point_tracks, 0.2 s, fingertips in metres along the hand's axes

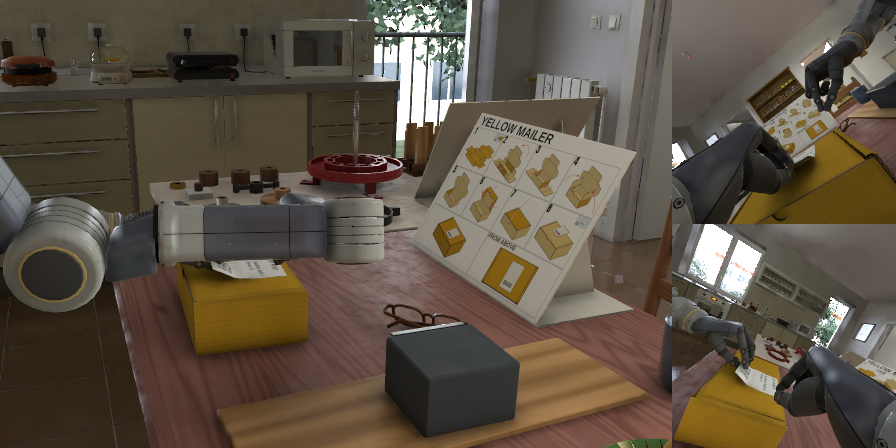R -78 39 974, -34 60 72, -10 -79 61, 0, tips 15 41 124, 17 52 126, 6 44 72, -10 40 64, -21 39 58. L -184 51 1063, 70 58 42, -65 76 2, 0, tips 15 -39 125, 21 -51 125, 4 -52 125, -12 -47 122, -27 -49 109. Base. Camera 1219, 1 -96 -30
0: (305.6, 196.8, 0.887)
1: (278.6, 257.5, 0.968)
2: (277.8, 245.6, 0.980)
3 thumb: (0.015, 0.041, 0.124)
4 index: (0.017, 0.052, 0.126)
5 middle: (0.006, 0.044, 0.072)
6 ring: (-0.010, 0.040, 0.064)
7 little: (-0.021, 0.039, 0.058)
10: (147.5, 209.7, 1.014)
11: (207.8, 262.1, 1.064)
12: (216.4, 251.9, 1.063)
13 thumb: (0.015, -0.039, 0.125)
14 index: (0.021, -0.051, 0.125)
15 middle: (0.004, -0.052, 0.125)
16 ring: (-0.012, -0.047, 0.122)
17 little: (-0.027, -0.049, 0.109)
base: (0.000, 0.000, 0.000)

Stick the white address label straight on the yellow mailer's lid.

0: (305.5, 196.9, 0.887)
1: (278.5, 257.6, 0.967)
2: (277.8, 245.7, 0.979)
3 thumb: (0.016, 0.046, 0.123)
4 index: (0.017, 0.047, 0.124)
5 middle: (0.006, 0.044, 0.069)
6 ring: (-0.010, 0.041, 0.061)
7 little: (-0.021, 0.040, 0.056)
10: (147.0, 211.3, 1.014)
11: (207.2, 263.6, 1.064)
12: (215.8, 253.5, 1.064)
13 thumb: (0.016, -0.043, 0.123)
14 index: (0.021, -0.048, 0.124)
15 middle: (0.004, -0.049, 0.124)
